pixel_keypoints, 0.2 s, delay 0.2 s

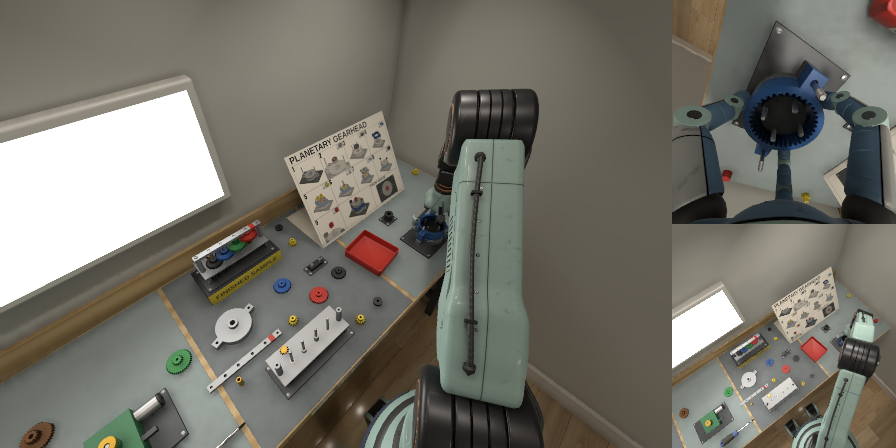R 302 4 915, 0 69 73, -70 -52 49, 82, tips 0 -49 146, 41 25 146, -44 25 147. Base. Head -43 46. Camera 715, 0 -69 -72

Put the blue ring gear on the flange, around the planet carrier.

R604458499609515497579487502t500494500i505503500m495502500 B500500500 E501500
